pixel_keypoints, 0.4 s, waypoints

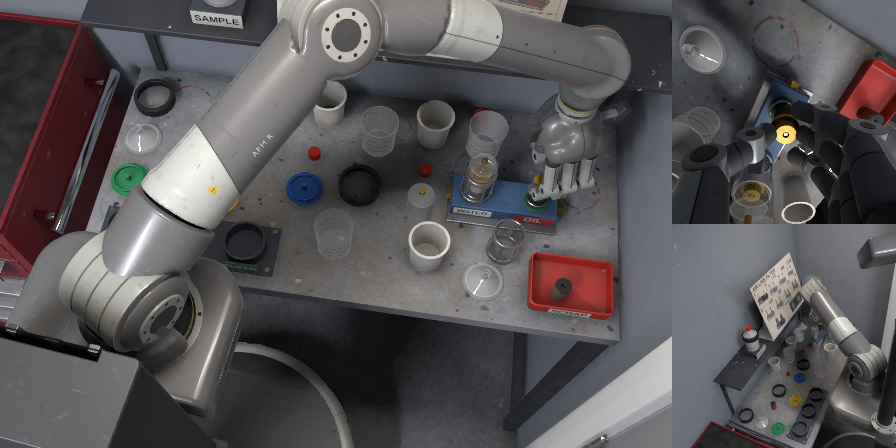R 361 -84 1235, 2 50 87, 24 84 -49, 20, tips 0 -20 175, 30 16 176, 0 23 178, -30 16 176. Base. Camera 1199, -1 -44 -90

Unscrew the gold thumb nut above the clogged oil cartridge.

R722365497700423493714430504t500508497i500500500m500491497r500500500 B500500500
